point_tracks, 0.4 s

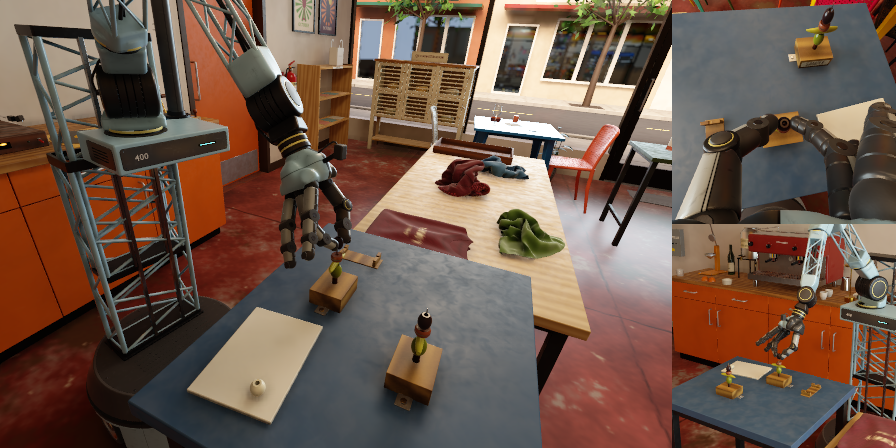R 1 24 675, 42 91 5, -59 31 -75, 14, tips 0 -19 176, 30 113 166, 0 18 178, -30 105 171. Camera 472, 6 -89 -46
0: (309.1, 178.9, 0.669)
1: (340.5, 232.3, 0.687)
2: (330.2, 238.2, 0.662)
3: (0.000, -0.019, 0.176)
4: (0.030, 0.113, 0.166)
5: (0.000, 0.018, 0.178)
6: (-0.030, 0.105, 0.171)

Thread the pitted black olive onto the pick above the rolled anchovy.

0: (308.7, 184.1, 0.674)
1: (337.9, 238.2, 0.687)
2: (331.8, 241.8, 0.672)
3: (0.000, -0.015, 0.175)
4: (0.030, 0.114, 0.166)
5: (0.000, 0.010, 0.176)
